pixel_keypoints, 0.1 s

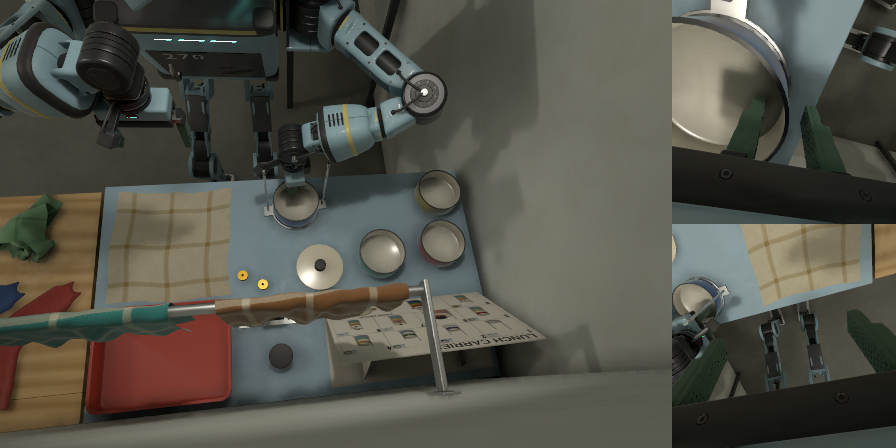R -336 -155 787, -10 36 93, -99 2 -11, 110. L -121 -112 1180, -11 35 93, -18 -93 33, 34. Base. Camera 1106, 10 -36 -93

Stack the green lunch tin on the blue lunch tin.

L456405495
